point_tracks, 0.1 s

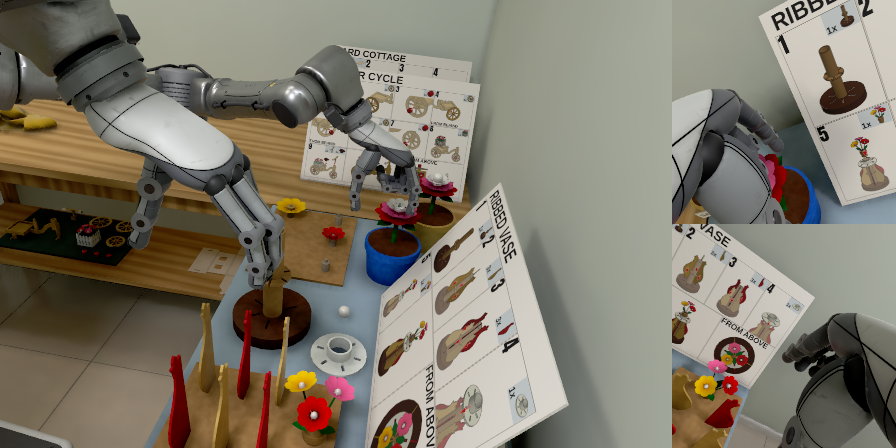R -121 19 451, -9 85 53, 97 20 -15, 104, tips 9 -10 133, 25 112 135, 7 113 135, -11 113 131. L 81 -31 846, -8 91 41, -99 -5 -10, 52, tips 11 -5 134, 16 -98 135, 7 -47 81, -11 -43 71. Camera 594, 9 -84 -53
0: (194.9, 118.2, 0.387)
1: (141.0, 230.5, 0.460)
2: (266.9, 258.5, 0.441)
3: (0.009, -0.010, 0.133)
4: (0.025, 0.112, 0.135)
5: (0.007, 0.113, 0.135)
6: (-0.011, 0.113, 0.131)
10: (391.2, 136.2, 0.797)
11: (361.6, 204.0, 0.843)
12: (402.8, 206.1, 0.850)
13: (0.011, -0.005, 0.134)
14: (0.016, -0.098, 0.135)
15: (0.007, -0.047, 0.081)
16: (-0.011, -0.043, 0.071)

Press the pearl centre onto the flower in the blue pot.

0: (195.7, 118.5, 0.388)
1: (141.7, 230.7, 0.461)
2: (267.5, 258.7, 0.442)
10: (379.9, 158.7, 0.790)
11: (351.7, 225.3, 0.835)
12: (386.4, 230.4, 0.832)
13: (0.013, -0.015, 0.134)
14: (0.016, -0.090, 0.135)
15: (0.007, -0.047, 0.080)
